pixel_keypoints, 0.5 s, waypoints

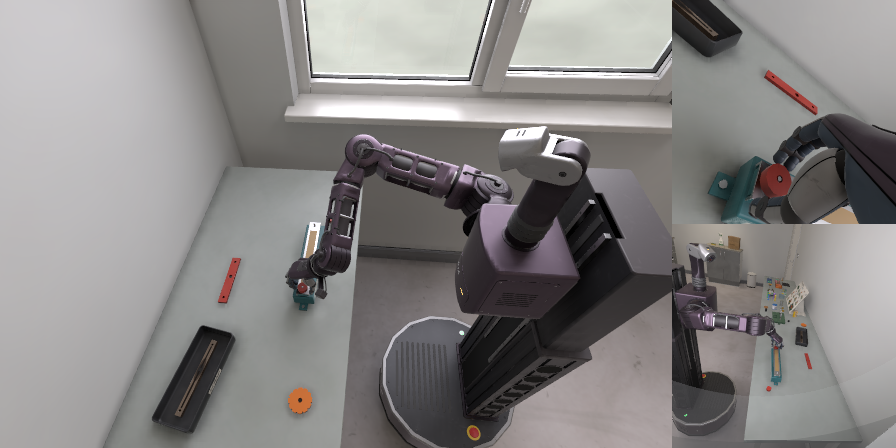R -92 174 980, 4 62 78, -94 -24 24, 37, tips 18 13 105, 20 62 105, 6 63 105, -8 35 50, -19 35 44. Base. Camera 942, -4 -62 -78

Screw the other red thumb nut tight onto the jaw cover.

R460555493473593495458586493t494502500i500501500m500500500r500498505l500499505
